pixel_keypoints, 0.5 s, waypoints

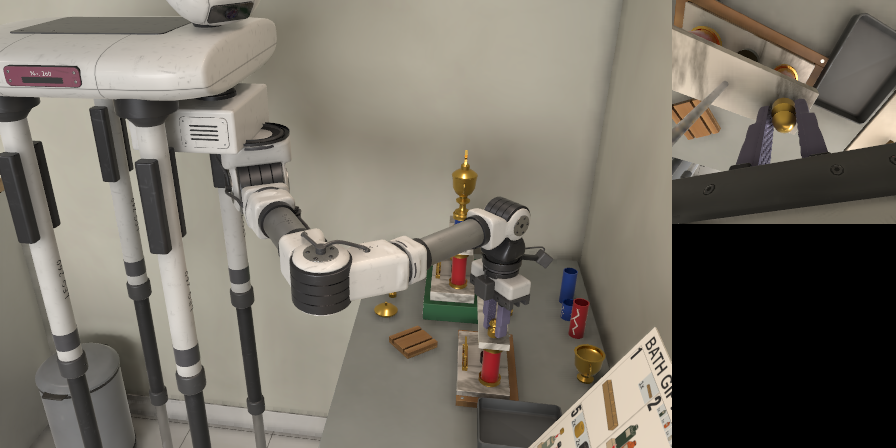R 299 192 1194, 3 90 44, 45 38 -81, 23. Base. Camera 856, -3 -90 -44

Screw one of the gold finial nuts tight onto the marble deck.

R662568500660645495653657504 B499500500
